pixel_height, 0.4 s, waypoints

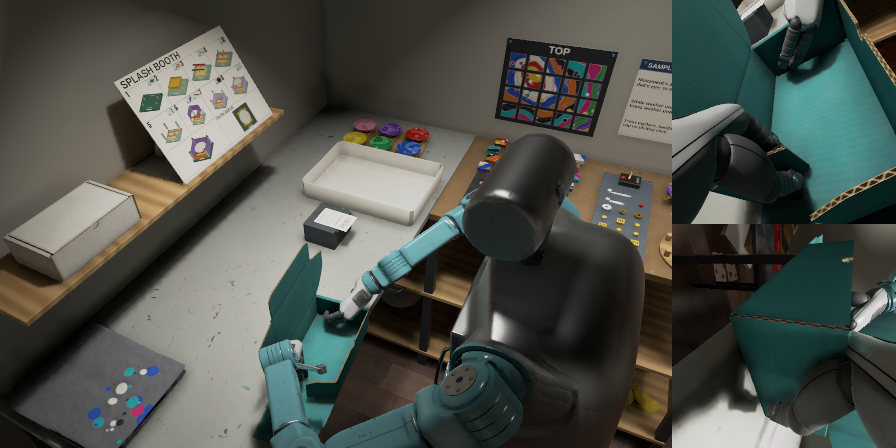R -60 1106 953, -64 68 37, -49 1 -87, 7, tips 12 35 123, 21 56 124, 4 58 124. L -141 1112 765, 7 100 -4, 8 -4 -100, 0, tips 17 -38 125, 21 -50 125, 5 -52 124. Base. Camera 1129, -3 64 77, 100 5 0

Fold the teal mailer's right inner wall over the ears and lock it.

R331306048493499490507t500496500i500503500m500504500 L299377001499500500501t499485495i499507497m499501500 B500500500
